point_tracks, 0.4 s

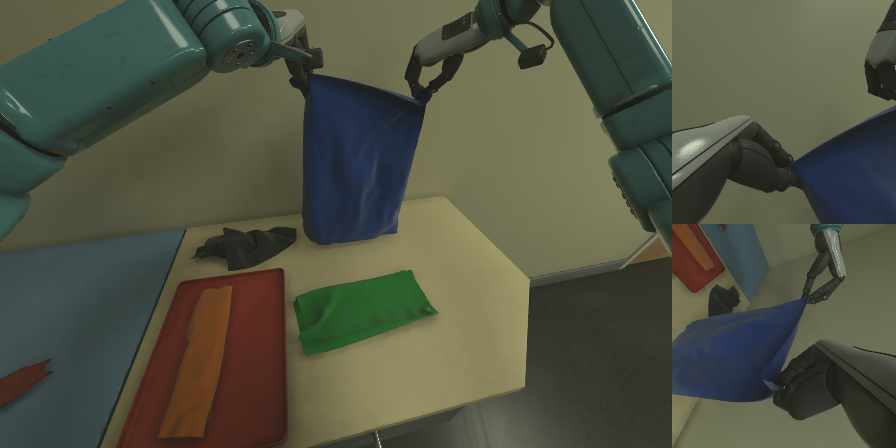R 173 -260 487, 4 28 96, -98 -19 10, 0, tips 13 44 122, 21 55 124, 5 51 123. L -56 -264 439, 17 17 97, -9 98 -16, 0, tips 13 -39 125, 23 -47 125, 5 -49 126. Base. Head -9 39. Camera 1300, 0 -78 -63
0: (446.2, 28.5, 0.372)
1: (427.6, 92.4, 0.486)
2: (417.4, 91.0, 0.488)
3: (0.013, 0.044, 0.122)
4: (0.021, 0.055, 0.124)
5: (0.005, 0.051, 0.123)
10: (276.6, 5.8, 0.322)
11: (303.1, 80.1, 0.437)
12: (304.4, 70.1, 0.440)
13: (0.013, -0.039, 0.125)
14: (0.023, -0.047, 0.125)
15: (0.005, -0.049, 0.126)
base: (0.000, 0.000, 0.000)
head: (-0.152, 0.682)

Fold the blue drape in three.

0: (437.1, 38.0, 0.399)
1: (422.1, 91.9, 0.516)
2: (412.5, 90.6, 0.518)
3: (0.017, 0.055, 0.118)
4: (0.020, 0.046, 0.121)
5: (0.005, 0.049, 0.123)
10: (279.9, 15.9, 0.349)
11: (304.2, 79.4, 0.465)
12: (305.2, 69.5, 0.467)
13: (0.017, -0.063, 0.116)
14: (0.019, -0.034, 0.118)
15: (0.005, -0.041, 0.122)
head: (-0.150, 0.683)
